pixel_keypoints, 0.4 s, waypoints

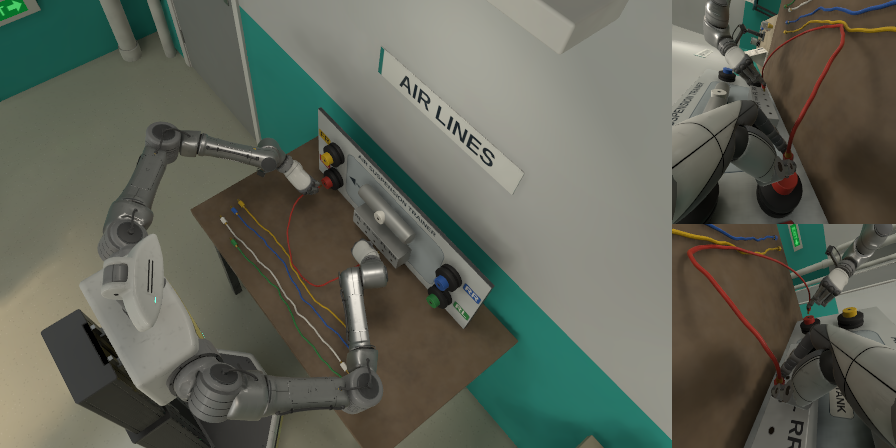R 119 105 1801, 42 7 90, -64 -68 35, 4, tips 16 34 135, 18 59 136, 7 49 67, -11 47 59. L -79 -128 1921, 48 14 87, -56 -71 42, 3, tips 16 -35 134, 17 -60 137, 7 -48 67, -11 -47 59. Base. Camera 2493, 1 -50 -87

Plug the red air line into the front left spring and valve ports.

R520543502536545502534541500t503521494i503480492m500500500r500501500 L461434501478443500479446503t503481494i503520493m500499499r500500500 B500500500
